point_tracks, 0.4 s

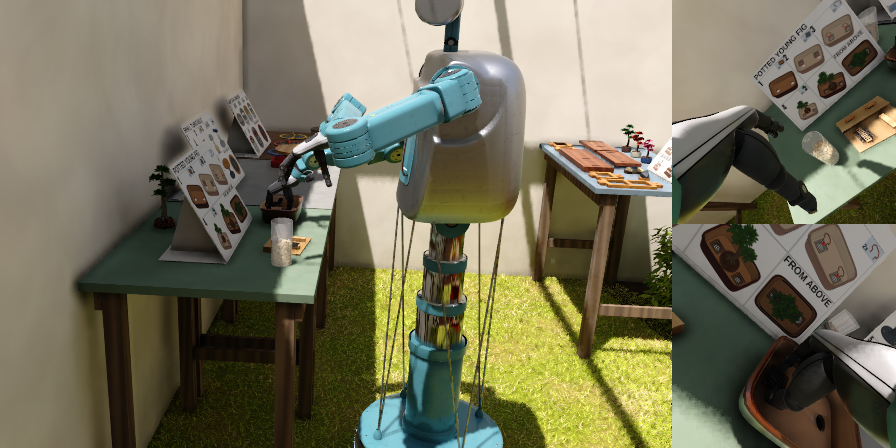R -188 -34 2238, -4 95 30, -99 -6 8, 20, tips 16 22 125, 15 71 126, 6 43 73. L -78 -112 1793, -4 95 30, 100 5 -4, 96, tips 15 12 123, 21 -106 124, 4 -106 125. Base. Camera 678, 4 -95 -30
0: (278.3, 177.2, 2.201)
1: (283.9, 213.0, 2.236)
2: (271.9, 212.2, 2.239)
3: (0.016, 0.022, 0.125)
4: (0.015, 0.071, 0.126)
5: (0.006, 0.043, 0.073)
10: (306.6, 135.6, 1.757)
11: (327.5, 181.7, 1.791)
12: (283.7, 179.7, 1.795)
13: (0.015, 0.012, 0.123)
14: (0.021, -0.106, 0.124)
15: (0.004, -0.106, 0.125)
base: (0.000, 0.000, 0.000)

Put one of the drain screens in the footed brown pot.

0: (278.4, 177.6, 2.202)
1: (284.5, 213.4, 2.237)
2: (271.6, 212.6, 2.240)
3: (0.016, 0.019, 0.125)
4: (0.015, 0.073, 0.126)
